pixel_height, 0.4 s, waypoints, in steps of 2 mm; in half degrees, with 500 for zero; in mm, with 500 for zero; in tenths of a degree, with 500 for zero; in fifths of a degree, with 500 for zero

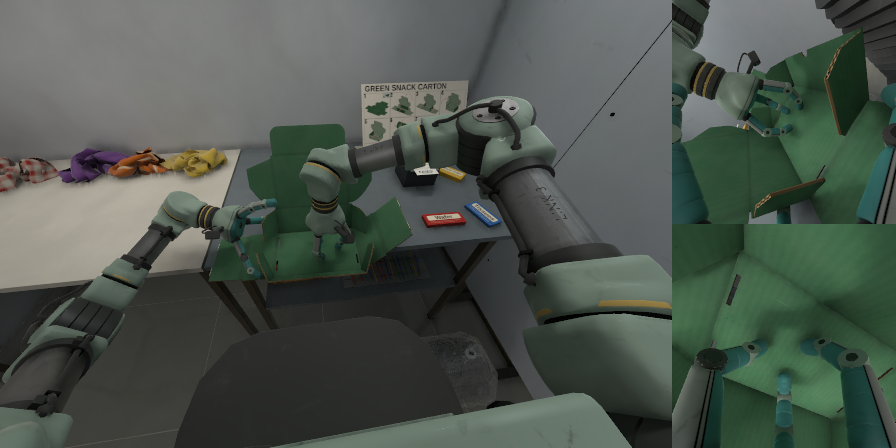R -25 485 381, 0 100 0, -99 0 -11, 44, tips 0 -29 147, 26 14 147, -26 15 147. L -150 428 374, 97 23 -13, -23 49 -84, 142, tips 0 105 130, 92 -53 131, -92 -54 131. Base. Head -8 46. Camera 1303, 0 72 69, 100 0 0

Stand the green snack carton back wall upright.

R327248402499500499510t500495502i506503502m495500501 L278240434505493500500i500500500m499500500 B501500500
